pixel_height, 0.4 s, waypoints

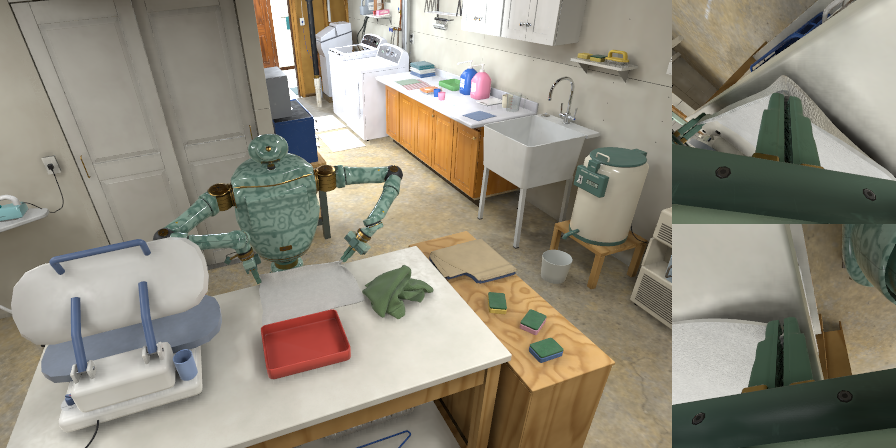R -425 1127 1469, 24 97 -8, -25 14 96, 3. L -52 1118 1573, -66 73 -16, 63 42 -66, 3. Base. Camera 1162, -4 51 86, 100 8 0

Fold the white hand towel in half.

R257277042501501500543 L344256050500500499537 B500500500
